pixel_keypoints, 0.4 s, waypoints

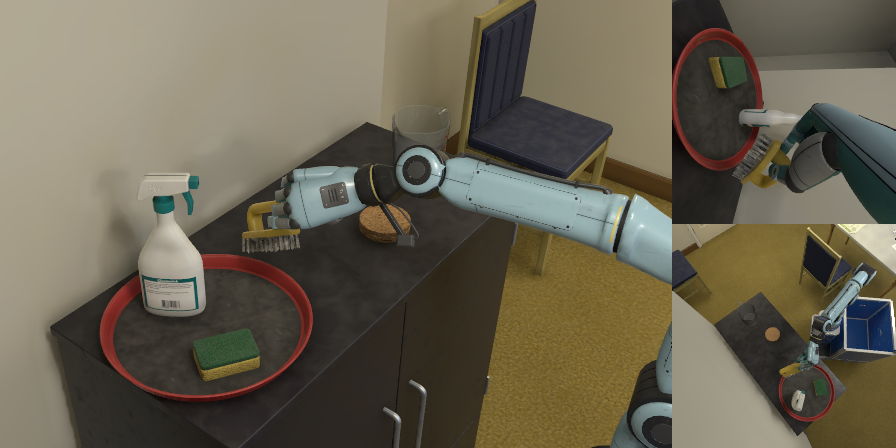R -84 -10 1400, -52 12 85, -82 19 -53, 9, tips 21 37 148, 18 74 149, 8 53 75, -12 51 66, -26 50 60. Camera 986, 2 -81 -59

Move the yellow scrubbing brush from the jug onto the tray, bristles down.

R461535482426532479416538482t499524492i504476491m500500500r499500500l501500500
